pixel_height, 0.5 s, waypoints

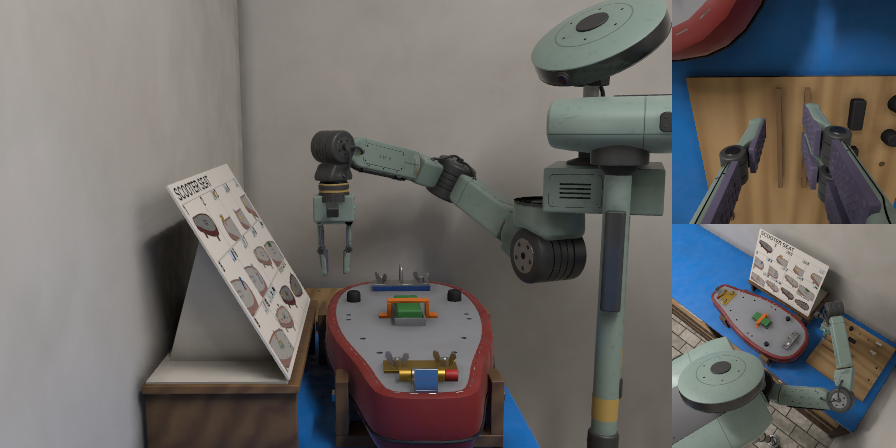R -6 310 1474, 1 100 0, -100 1 4, 31. Base. Camera 451, 0 15 99, 100 2 0

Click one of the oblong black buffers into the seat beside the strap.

R289288062500499501500
